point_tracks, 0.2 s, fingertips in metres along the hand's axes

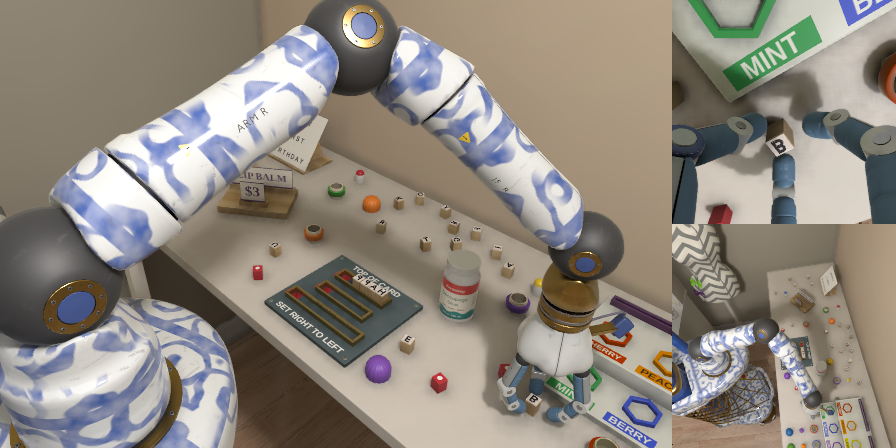R 265 232 737, -1 83 55, -28 53 -80, 31, tips 0 -23 146, 21 12 146, -20 12 146. Base. Camera 1361, 0 -83 -56
0: (556.5, 333.5, 0.670)
1: (535.7, 384.7, 0.757)
2: (536.0, 414.9, 0.716)
3 thumb: (0.000, -0.023, 0.146)
4 index: (0.021, 0.012, 0.146)
5 middle: (-0.020, 0.012, 0.146)
base: (0.000, 0.000, 0.000)

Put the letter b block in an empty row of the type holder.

0: (556.5, 333.5, 0.670)
1: (535.8, 389.0, 0.751)
2: (536.0, 409.9, 0.723)
3 thumb: (0.000, -0.013, 0.146)
4 index: (0.012, 0.007, 0.146)
5 middle: (-0.011, 0.007, 0.146)
